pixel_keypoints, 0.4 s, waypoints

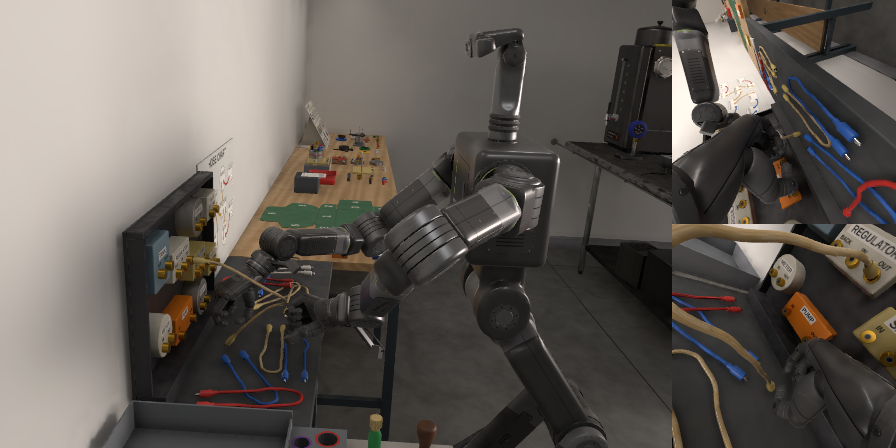R -241 236 1383, -18 97 16, -77 -3 -64, 9, tips 18 29 106, 18 64 107, 6 43 74, -10 40 66, -21 39 60. L -114 236 1275, -90 44 5, 5 20 -98, 13, tips 18 -27 106, 17 -67 108, 6 -44 74, -10 -40 66, -21 -39 59. Base. Camera 1513, 4 -95 -29

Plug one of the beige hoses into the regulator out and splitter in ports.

R402585510398660503390662505t500500500i500500500m500500500r500500500l500500500 L496629500445671498446660502t500500500i500500500m500500500r500500500l500500499 B500500500
